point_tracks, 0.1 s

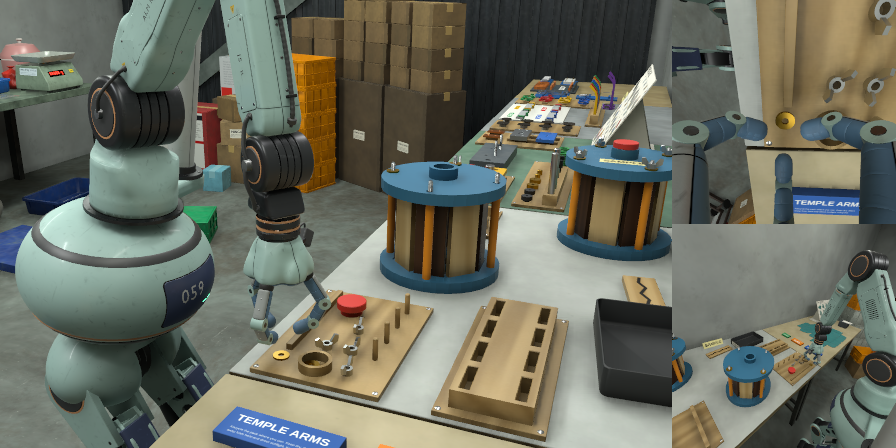R -79 155 973, -1 94 33, 63 27 -73, 35, tips 0 -26 133, 22 13 133, -22 12 133. Base. Camera 516, 0 -94 -33
0: (277.8, 253.9, 0.932)
1: (268.5, 325.0, 0.993)
2: (290.6, 339.9, 0.952)
3: (0.000, -0.026, 0.133)
4: (0.022, 0.013, 0.133)
5: (-0.022, 0.012, 0.133)
base: (0.000, 0.000, 0.000)

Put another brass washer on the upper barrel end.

0: (279.5, 259.3, 0.933)
1: (266.2, 331.7, 0.989)
2: (296.1, 343.4, 0.957)
5: (-0.022, 0.013, 0.133)
